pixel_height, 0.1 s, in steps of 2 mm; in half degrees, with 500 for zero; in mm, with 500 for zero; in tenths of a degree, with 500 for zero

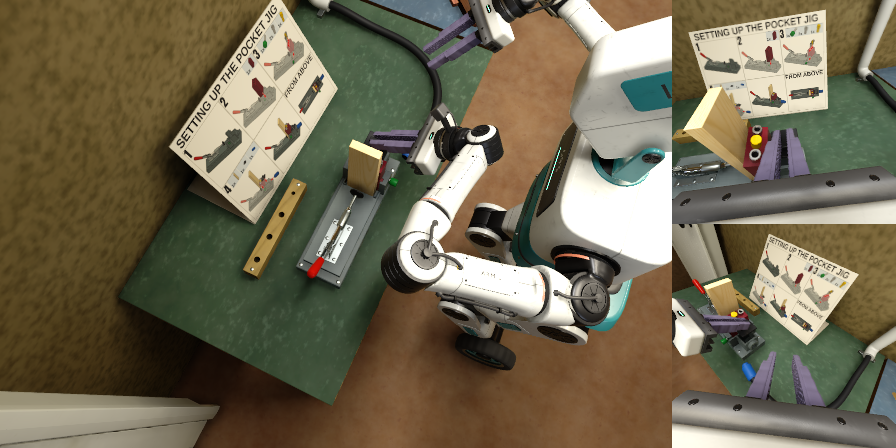R 207 961 710, -70 70 -14, -19 0 98, 29. L 93 1050 553, -72 60 35, 44 0 90, 11. Base. Camera 2015, 0 95 32, 100 0 0

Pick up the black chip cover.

R432055527 L377145472500500500489 B500500500
